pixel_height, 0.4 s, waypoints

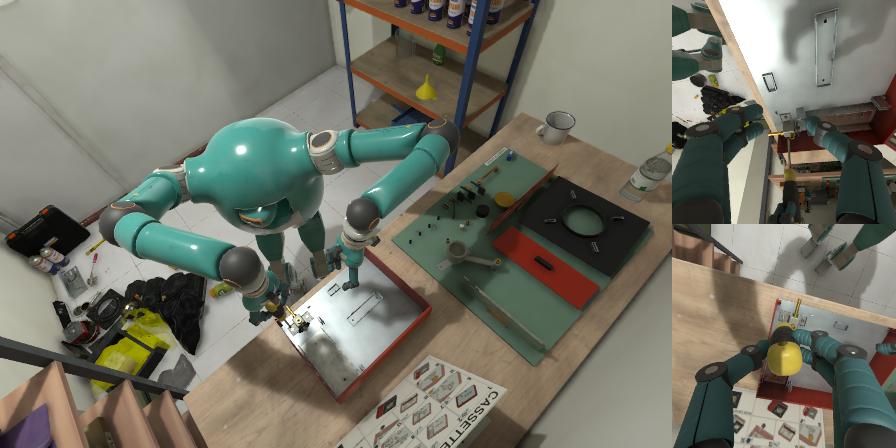R -251 766 283, -4 100 4, 53 -2 85, 22, tips 0 -21 144, 12 17 145, -12 19 146. L -98 830 381, -32 93 -17, 44 -1 -90, 46, tips 0 32 145, 12 -31 147, -12 -31 146. Base. Camera 972, -11 83 54, 99 13 0

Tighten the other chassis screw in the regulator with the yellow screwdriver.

R272306205501398500485t500536480i500470484m500471486 L339275142500500500499t500500500i500500500m500500500 B500500500
